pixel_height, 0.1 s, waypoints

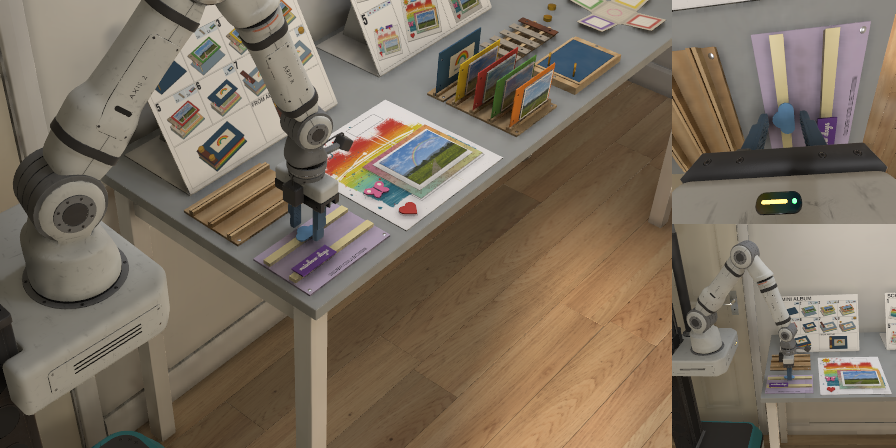R -39 1257 1495, 0 100 0, 74 0 -67, 45. Base. Camera 1286, 1 64 77, 100 -1 0

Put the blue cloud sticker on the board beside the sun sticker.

R306227025500499500500
